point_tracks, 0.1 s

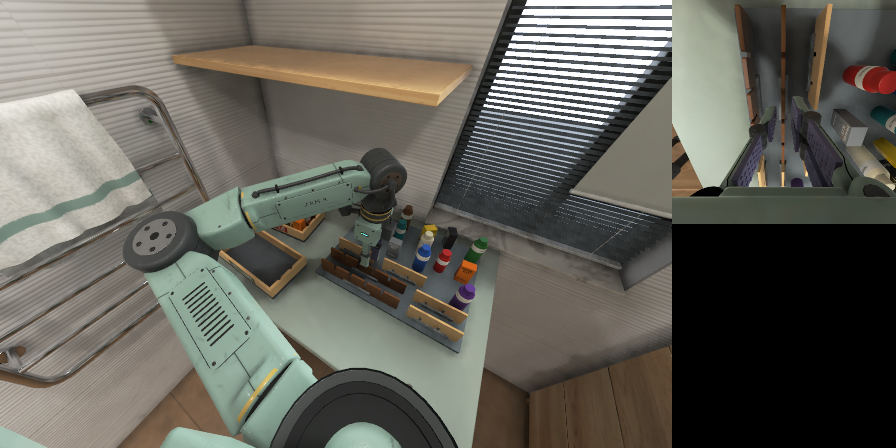R 82 84 576, 0 72 69, 54 -58 61, 19. Base. Camera 546, 0 -72 -69
0: (372.5, 221.9, 0.492)
1: (363.4, 260.9, 0.564)
2: (370.3, 250.7, 0.587)
base: (0.000, 0.000, 0.000)

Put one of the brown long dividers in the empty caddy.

0: (372.1, 225.1, 0.498)
1: (363.2, 263.3, 0.569)
2: (369.9, 253.2, 0.593)
